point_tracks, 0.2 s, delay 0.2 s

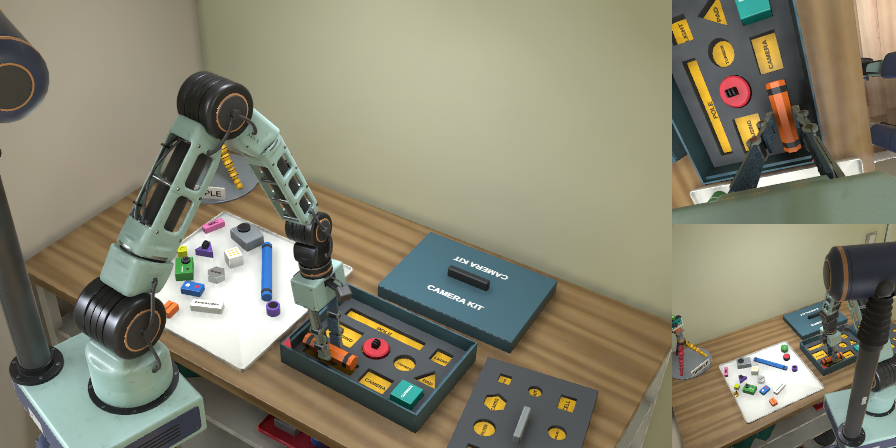R -13 242 1773, 14 85 52, -58 49 -65, 29. Base. Camera 1307, -1 -80 -59
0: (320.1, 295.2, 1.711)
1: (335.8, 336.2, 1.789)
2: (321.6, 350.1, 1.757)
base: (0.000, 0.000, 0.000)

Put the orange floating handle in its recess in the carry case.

0: (320.3, 301.2, 1.720)
1: (334.5, 343.0, 1.794)
2: (323.3, 354.1, 1.769)
